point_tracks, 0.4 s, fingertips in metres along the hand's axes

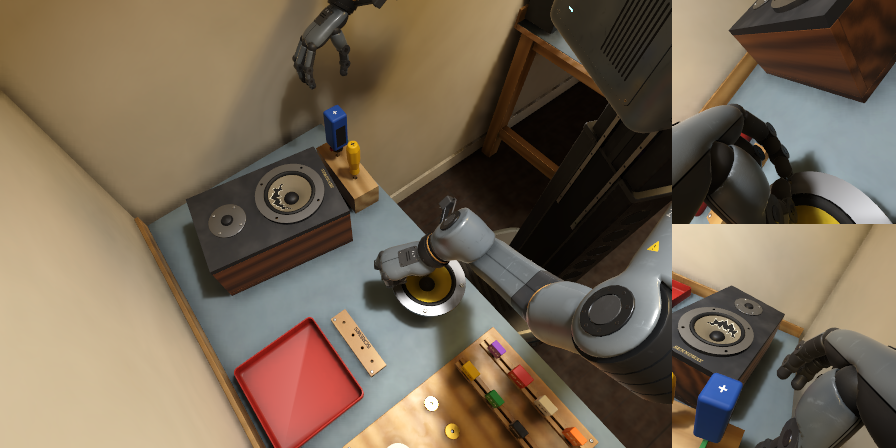R -20 -332 931, 11 68 73, -90 38 -22, 64, tips 17 6 123, 27 87 125, 6 87 125, -16 87 121. L 130 105 895, 8 48 88, 99 -11 -3, 0, tips 17 -37 107, 25 -54 109, 6 -44 67, -13 -41 60. Base. Camera 928, -9 -48 -87
0: (318.6, 18.4, 0.844)
1: (342.8, 68.5, 0.940)
2: (308.6, 79.8, 0.922)
3 thumb: (0.017, 0.006, 0.123)
4 index: (0.027, 0.087, 0.125)
5 middle: (0.006, 0.087, 0.125)
6 ring: (-0.016, 0.087, 0.121)
10: (398.4, 248.6, 0.789)
11: (400.2, 271.8, 0.894)
12: (390.9, 272.7, 0.895)
13 thumb: (0.017, -0.037, 0.107)
14 index: (0.025, -0.054, 0.109)
15 middle: (0.006, -0.044, 0.067)
16 ring: (-0.013, -0.041, 0.060)
base: (0.000, 0.000, 0.000)

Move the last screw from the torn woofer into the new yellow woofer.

0: (318.5, 18.6, 0.844)
1: (342.7, 68.6, 0.941)
2: (308.4, 80.0, 0.922)
3 thumb: (0.017, 0.007, 0.124)
4 index: (0.027, 0.087, 0.124)
5 middle: (0.006, 0.088, 0.125)
6 ring: (-0.016, 0.086, 0.121)
10: (397.6, 249.2, 0.791)
11: (399.5, 272.3, 0.896)
12: (390.2, 273.3, 0.897)
13 thumb: (0.017, -0.034, 0.107)
14 index: (0.025, -0.058, 0.109)
15 middle: (0.006, -0.044, 0.068)
16 ring: (-0.013, -0.041, 0.061)
